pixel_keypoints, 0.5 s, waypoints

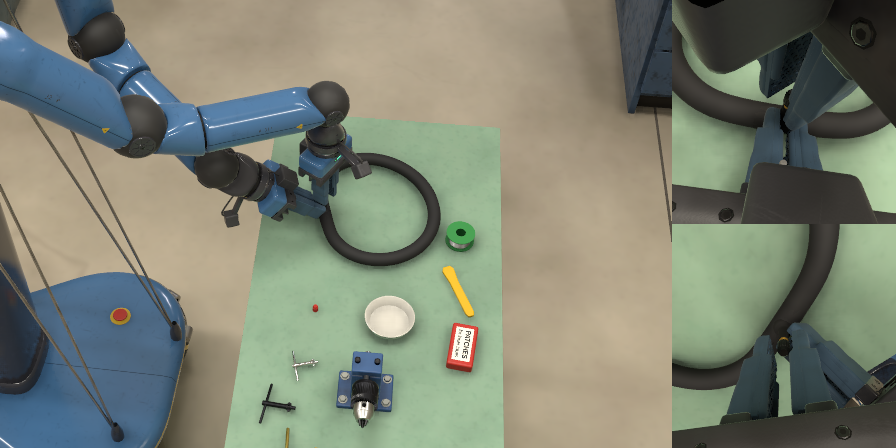R -20 -57 2011, -2 63 78, -58 63 -52, 15. L -38 -31 2039, 74 30 60, 19 77 -62, 8. Base. Camera 1599, 2 -63 -78

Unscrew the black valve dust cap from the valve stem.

R489384500498453495478449505 L427442500480480501477467499 B500500500
